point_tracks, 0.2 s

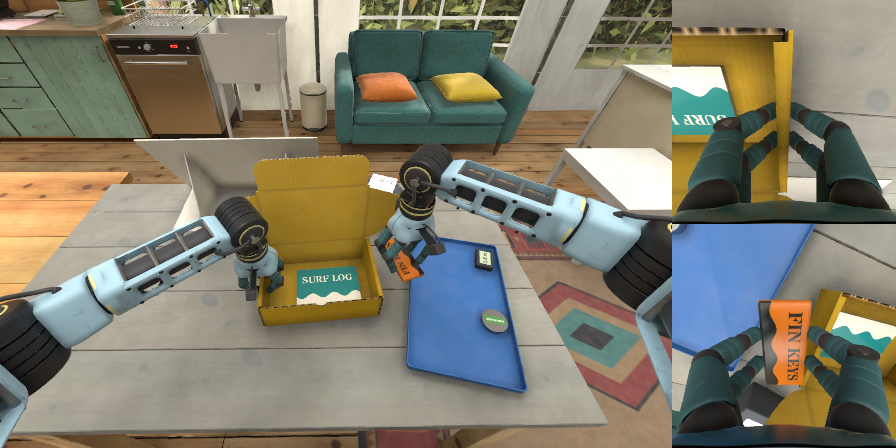R 142 69 627, -1 71 71, -94 24 -25, 45, tips 18 -30 130, 19 31 131, -19 31 131, -19 -30 131. L -161 130 662, -2 60 80, -100 6 -8, 2, tips 19 9 131, 19 -10 131, -19 -10 131, -19 9 130. Base. Head -6 46. Camera 1394, 1 -70 -71
0: (412.8, 214.6, 0.542)
1: (415.0, 251.6, 0.635)
2: (388.2, 259.8, 0.618)
3: (0.018, -0.030, 0.130)
4: (0.019, 0.031, 0.131)
5: (-0.019, 0.031, 0.131)
6: (-0.019, -0.030, 0.131)
10: (252.8, 253.3, 0.566)
11: (258.4, 281.1, 0.661)
12: (268.6, 280.4, 0.663)
13: (0.019, 0.009, 0.131)
14: (0.019, -0.010, 0.131)
15: (-0.019, -0.010, 0.131)
16: (-0.019, 0.009, 0.130)
base: (0.000, 0.000, 0.000)
head: (-0.101, 0.800)

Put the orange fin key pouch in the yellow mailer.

0: (377.6, 213.6, 0.543)
1: (382.5, 252.5, 0.633)
2: (360.0, 256.1, 0.625)
3: (0.018, -0.014, 0.127)
4: (0.019, 0.007, 0.124)
5: (-0.019, 0.007, 0.124)
6: (-0.019, -0.009, 0.125)
10: (252.7, 253.4, 0.566)
11: (258.9, 281.1, 0.662)
12: (268.0, 280.5, 0.663)
13: (0.019, -0.014, 0.118)
14: (0.019, 0.028, 0.101)
15: (-0.019, 0.028, 0.102)
16: (-0.019, -0.027, 0.102)
